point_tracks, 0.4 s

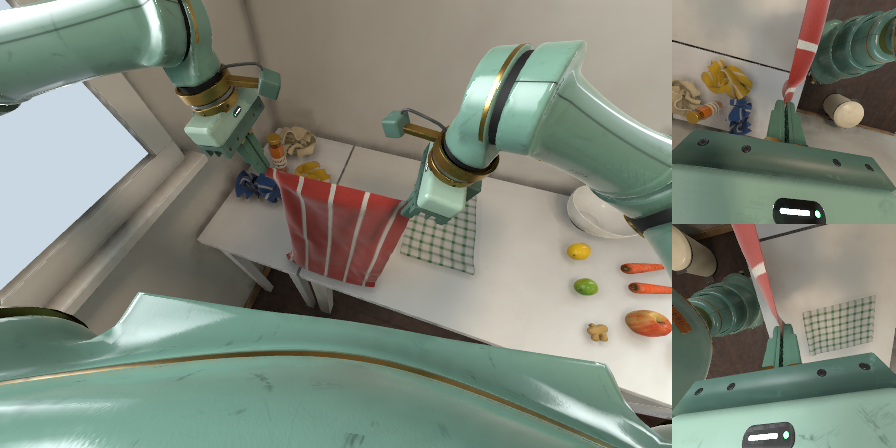R 125 -26 381, -12 37 92, 32 -86 39, 2. L -137 -109 406, 20 47 86, -31 86 -40, 2. Base. Head 8 60. Camera 684, 0 -50 -87
0: (451.1, 164.6, 0.270)
1: (407.5, 213.0, 0.377)
2: (410.0, 202.2, 0.385)
10: (216.3, 101.1, 0.303)
11: (256.9, 167.9, 0.402)
12: (262.3, 158.6, 0.411)
base: (0.000, 0.000, 0.000)
head: (0.140, 1.046)

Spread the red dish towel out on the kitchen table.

0: (446.9, 152.6, 0.315)
1: (408.5, 200.2, 0.420)
2: (410.4, 191.7, 0.428)
10: (242.4, 98.7, 0.348)
11: (272.2, 159.9, 0.446)
12: (276.4, 152.7, 0.454)
